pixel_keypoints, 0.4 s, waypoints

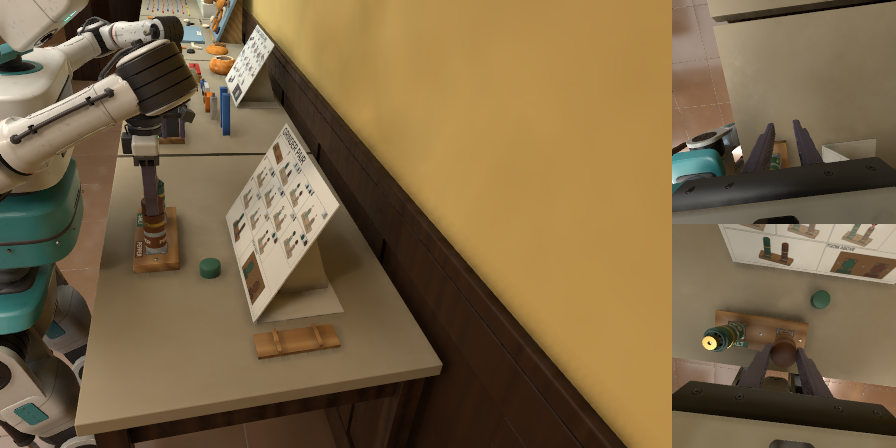R -398 -45 1071, -10 85 52, 29 52 -80, 45. L -431 -242 1309, -11 85 51, 94 -8 33, 34. Base. Camera 693, 11 -85 -51

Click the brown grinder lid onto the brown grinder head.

R312396504317463501317482507 B500500500
